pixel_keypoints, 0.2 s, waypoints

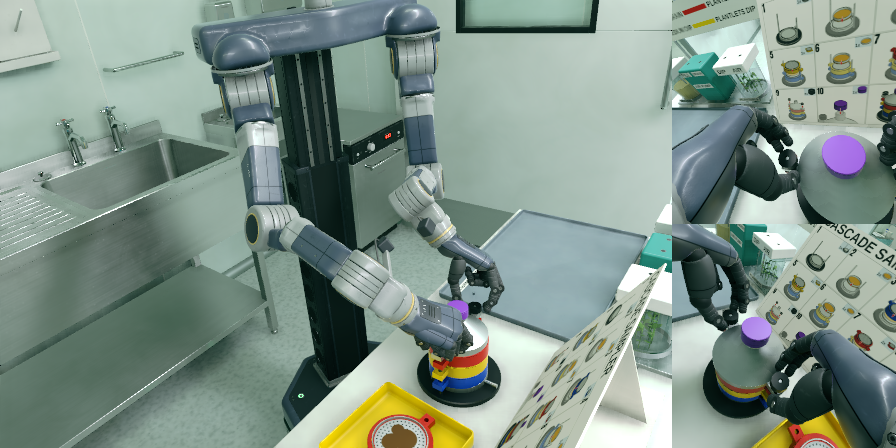R 181 212 900, 15 69 70, 98 -3 -18, 31, tips 15 24 124, 23 70 126, 6 70 125, -10 40 66, -21 39 60. L 266 154 988, 6 98 17, -98 3 18, 31, tips 15 -24 124, 24 -70 125, 6 -70 125, -10 -40 66, -21 -39 60. Base. Camera 1536, -11 -88 -46

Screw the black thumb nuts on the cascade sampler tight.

R601622501590679501614680502t500505500i501495500m500497500r500500500l500500500 L635529501625620501648620502t500495500i500505500m500504500r500500500l500500500 B500500500
